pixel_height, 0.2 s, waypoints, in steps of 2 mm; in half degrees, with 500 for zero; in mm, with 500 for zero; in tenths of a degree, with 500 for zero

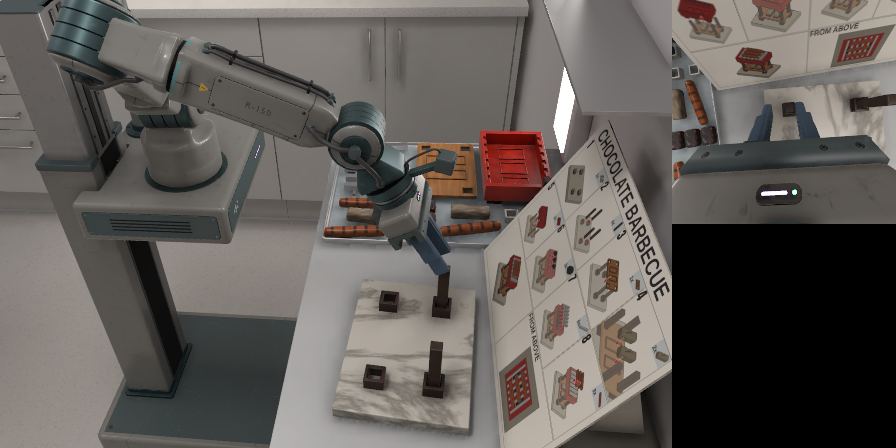R 116 631 687, 50 86 -10, -20 0 -98, 31. Base. Camera 1637, -3 63 77, 100 5 0

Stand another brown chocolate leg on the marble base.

R448224516500498495500 B500500500
